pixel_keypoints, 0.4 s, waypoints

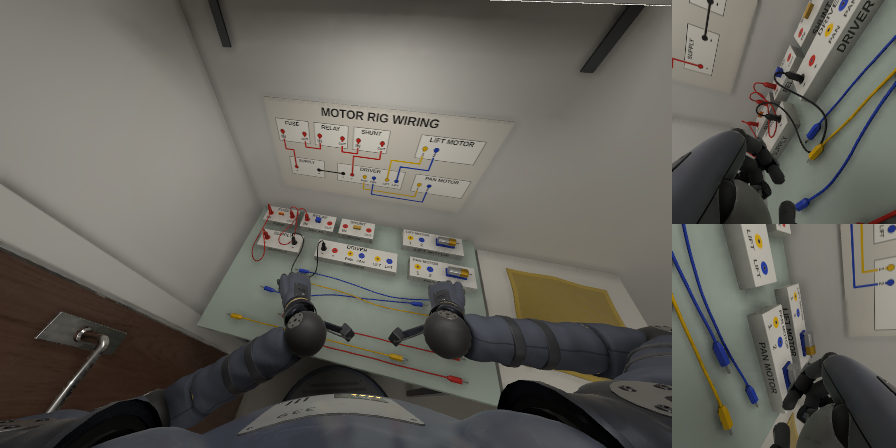R 290 215 572, 61 52 60, -2 -75 67, 5, tips 17 32 106, 18 62 108, 7 43 74, -10 40 66, -22 39 60. L -124 193 605, -50 42 76, -12 83 -54, 8, tips 18 -30 106, 18 -64 108, 6 -43 74, -10 -40 66, -22 -39 59. Base. Camera 676, 0 -62 -78

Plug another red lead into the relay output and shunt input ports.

R591674492616699475612676482t500499500i500500500m500500500r500500499l500500499 L482630544453639520456628515t500500500i500500500m500500500r500500500l500500500 B500500500
